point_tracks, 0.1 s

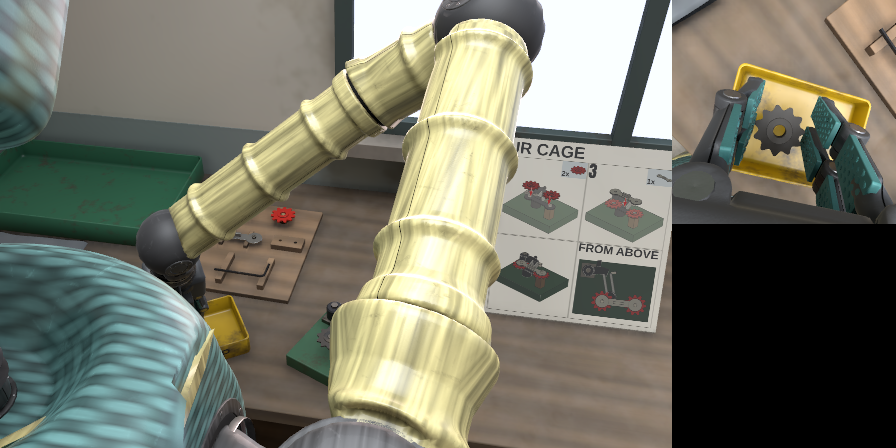R -251 137 1149, -14 49 86, 92 -25 29, 45. Camera 897, -1 -78 -62
0: (173.3, 276.9, 1.046)
1: (156.9, 314.5, 1.140)
2: (197.1, 303.0, 1.159)

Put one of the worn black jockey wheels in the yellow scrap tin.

0: (173.7, 288.6, 1.064)
1: (160.3, 323.5, 1.159)
2: (193.9, 313.7, 1.175)
